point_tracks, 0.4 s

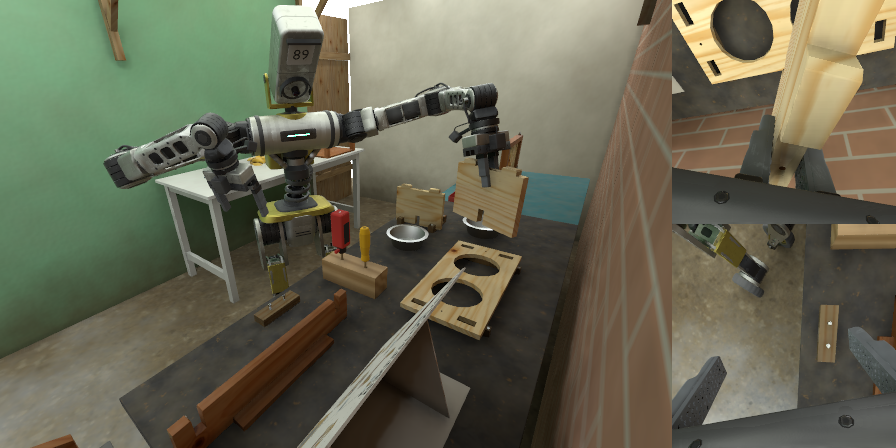R -232 -40 799, 17 75 64, 91 13 -39, 110. L 394 -108 805, 17 98 12, 91 -20 36, 18. Base. Camera 561, -4 -91 -40
0: (225.1, 166.5, 0.722)
1: (223.7, 204.6, 0.824)
2: (264.7, 210.4, 0.773)
10: (484.1, 133.2, 0.790)
11: (494.7, 179.7, 0.812)
12: (483.7, 181.9, 0.798)
base: (0.000, 0.000, 0.000)

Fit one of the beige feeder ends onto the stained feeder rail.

0: (224.8, 166.6, 0.722)
1: (223.5, 204.8, 0.824)
2: (264.5, 210.5, 0.773)
10: (464.0, 143.5, 0.751)
11: (473.5, 192.4, 0.771)
12: (467.8, 193.9, 0.762)
